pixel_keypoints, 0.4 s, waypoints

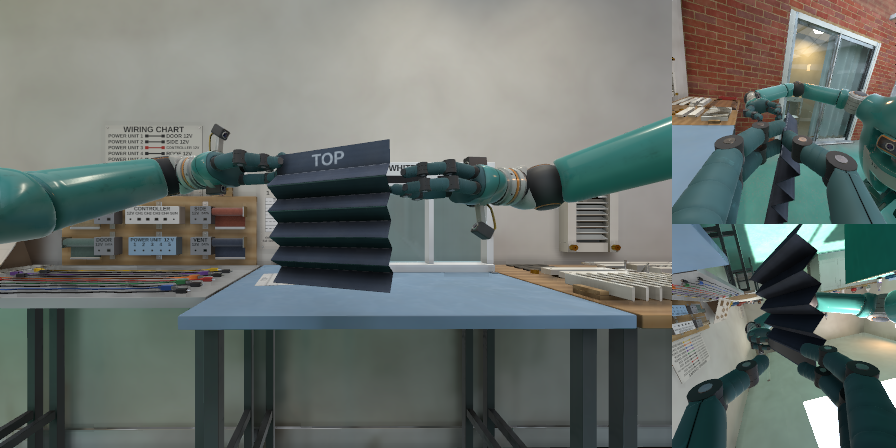R 105 -58 383, -99 0 -14, 14 -12 -98, 32, tips 0 -25 145, 12 26 147, -12 22 147. L -95 -96 406, 95 -3 -31, -31 -8 -95, 0, tips 0 5 144, 12 -6 146, -12 -7 145. Base. Head 0 0. Camera 981, 0 -100 0

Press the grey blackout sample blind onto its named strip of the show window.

R655512458573511461587511466t500499500i500499500m500501500 L380419498437406500443411500t500470479i500528484m500523487 B500500500
